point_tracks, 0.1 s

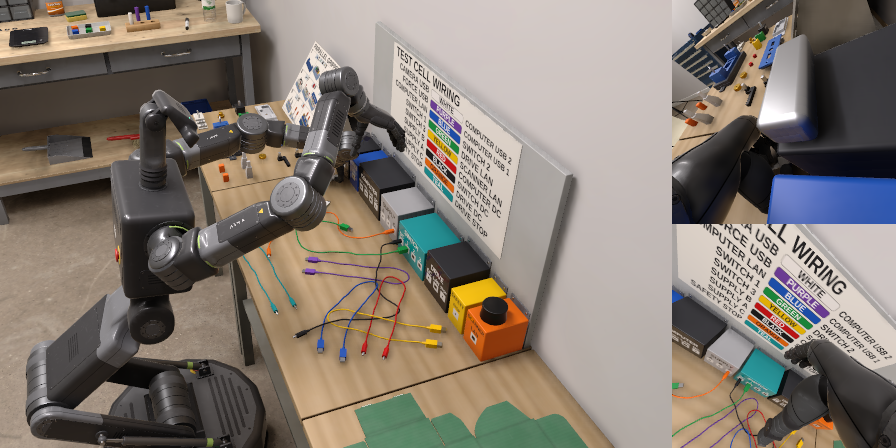R 99 -192 1622, 0 81 59, 93 -21 29, 96, tips 15 -12 123, 21 106 124, 4 106 125, -13 107 122, -28 104 102. L -11 -148 2200, 8 75 65, 73 40 -55, 4, tips 18 -33 107, 18 -59 109, 7 -44 69, -10 -40 62, -21 -39 56. Base. Camera 1183, 0 -81 -59
0: (376.2, 102.9, 1.551)
1: (353.1, 150.8, 1.606)
2: (395.4, 142.7, 1.639)
3: (0.015, -0.012, 0.123)
4: (0.021, 0.106, 0.124)
5: (0.004, 0.106, 0.125)
6: (-0.013, 0.107, 0.122)
7: (-0.028, 0.104, 0.102)
10: (329.0, 150.5, 2.122)
11: (334.4, 180.9, 2.194)
12: (329.4, 178.4, 2.207)
13: (0.018, -0.033, 0.107)
14: (0.018, -0.059, 0.109)
15: (0.007, -0.044, 0.069)
16: (-0.010, -0.040, 0.062)
17: (-0.021, -0.039, 0.056)
base: (0.000, 0.000, 0.000)

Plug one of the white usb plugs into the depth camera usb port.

0: (376.2, 102.9, 1.551)
1: (353.1, 150.8, 1.606)
2: (395.4, 142.6, 1.639)
10: (328.8, 148.6, 2.117)
11: (333.8, 178.9, 2.190)
12: (329.5, 176.7, 2.201)
13: (0.020, -0.054, 0.093)
14: (0.023, -0.037, 0.093)
15: (0.007, -0.044, 0.066)
16: (-0.010, -0.040, 0.059)
17: (-0.020, -0.040, 0.054)
